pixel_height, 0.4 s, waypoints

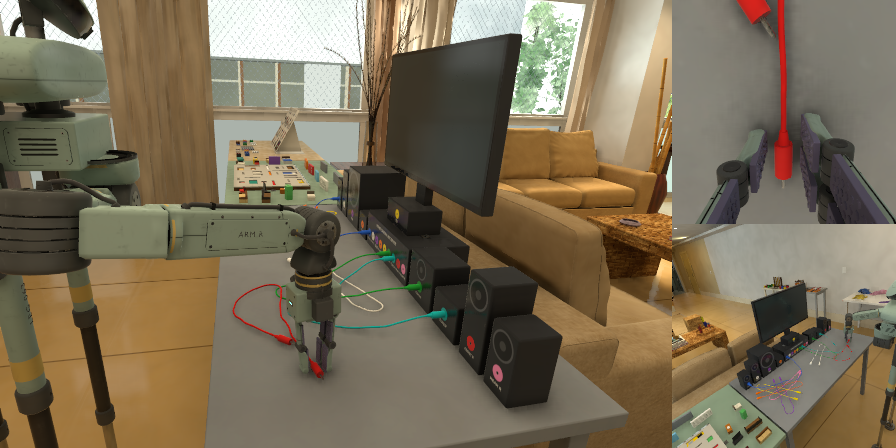R -22 467 627, 3 100 -5, 89 0 45, 25. Base. Camera 487, 1 32 95, 100 -4 0

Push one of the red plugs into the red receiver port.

R313359018500499500475 B500500500
